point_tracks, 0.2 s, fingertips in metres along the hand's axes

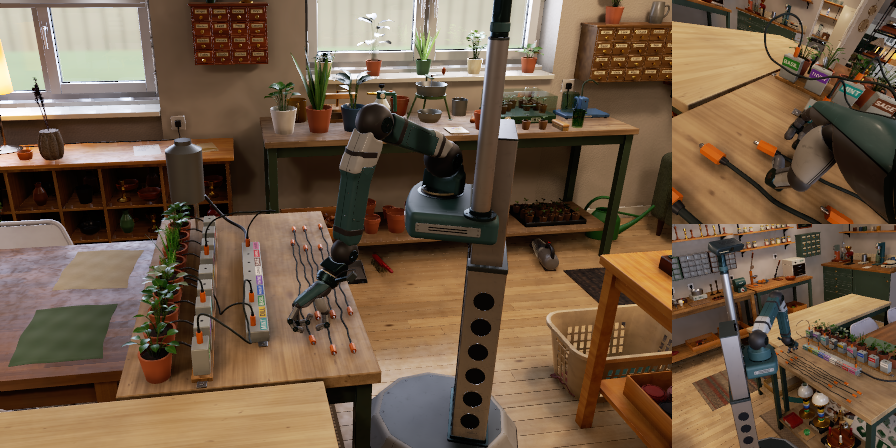R -69 289 1604, 6 100 -1, -96 6 -26, 18, tips 17 24 106, 17 70 108, 6 43 74. Base. Camera 909, 1 -92 -39
0: (306.1, 286.8, 1.605)
1: (315.9, 331.4, 1.609)
2: (301.9, 332.9, 1.599)
3 thumb: (0.017, 0.024, 0.106)
4 index: (0.017, 0.070, 0.108)
5 middle: (0.006, 0.043, 0.074)
base: (0.000, 0.000, 0.000)

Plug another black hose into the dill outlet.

0: (306.1, 290.6, 1.609)
1: (314.7, 335.2, 1.612)
2: (303.2, 336.4, 1.604)
3 thumb: (0.018, 0.029, 0.106)
4 index: (0.018, 0.065, 0.108)
5 middle: (0.006, 0.043, 0.075)
